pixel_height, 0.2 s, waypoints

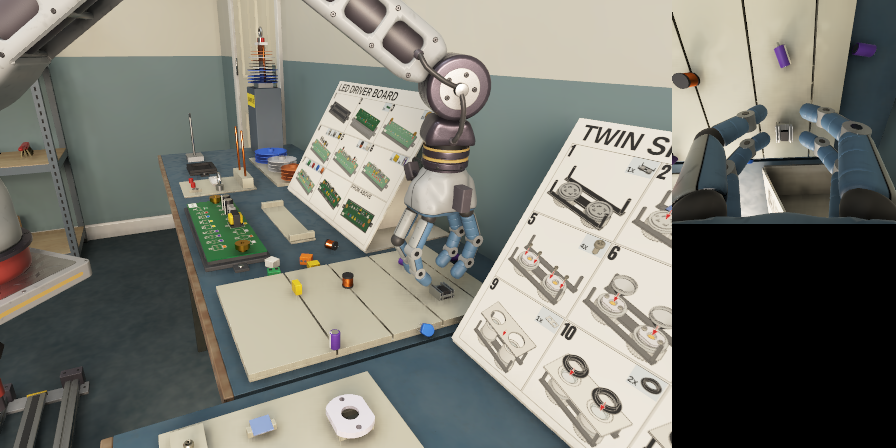R 142 293 571, 0 100 3, 92 -1 39, 36, tips 19 -26 146, 18 26 147, -18 26 146, -18 -25 146. Base. Camera 339, 0 37 93, 100 0 0

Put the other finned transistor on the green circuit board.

R432273034500500500501t500500500i500500500m500500500r500500500
